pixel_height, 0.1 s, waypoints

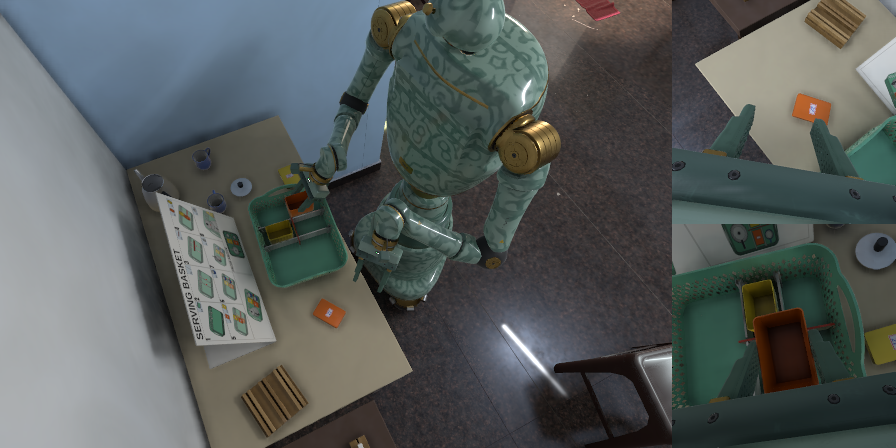R -116 1173 656, -53 83 -19, -36 -1 93, 52. L 92 1121 371, -27 76 -59, -91 0 42, 62. Base. Camera 1310, 0 90 44, 100 0 0

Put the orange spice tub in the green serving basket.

R307210120500501500496 L367281188 B500500500
